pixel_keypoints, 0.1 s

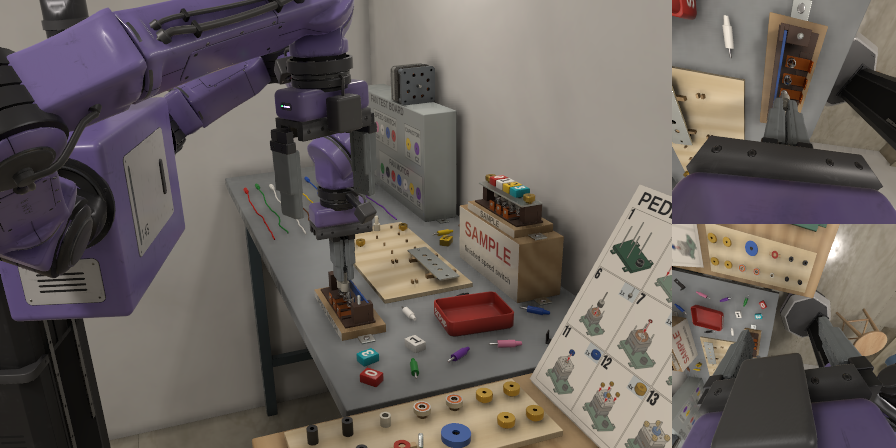R -7 -34 758, 7 94 35, -77 27 -58, 94. L 13 81 1141, 6 94 35, -96 15 -25, 7. Base. Camera 545, -6 -94 -35

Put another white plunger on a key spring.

R485295500 L503474502501574502513571501 B500500500
